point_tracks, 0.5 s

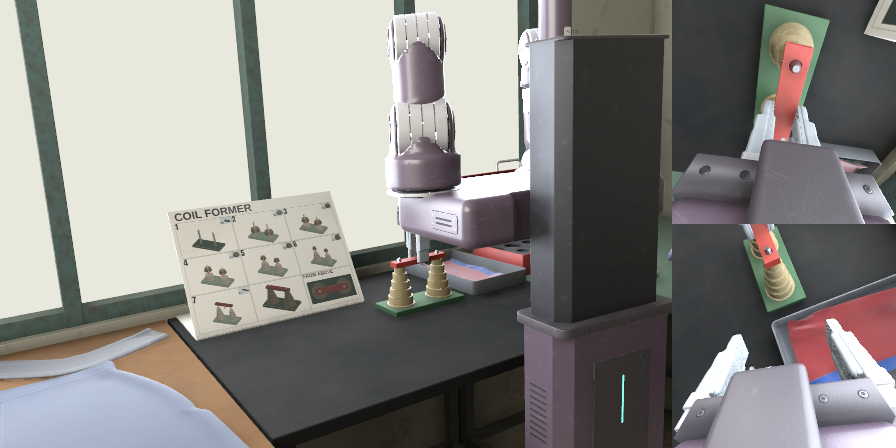R 375 21 1468, -59 80 -7, -30 -13 94, 93. L 195 74 1400, 7 98 19, -49 -13 86, 23. Base. Camera 460, -7 -98 -18
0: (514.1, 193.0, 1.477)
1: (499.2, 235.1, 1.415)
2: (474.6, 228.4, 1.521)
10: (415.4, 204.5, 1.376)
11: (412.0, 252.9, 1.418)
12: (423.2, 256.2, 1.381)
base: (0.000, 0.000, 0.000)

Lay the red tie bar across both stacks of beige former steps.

10: (415.4, 204.3, 1.377)
11: (410.1, 252.2, 1.425)
12: (425.2, 256.6, 1.374)
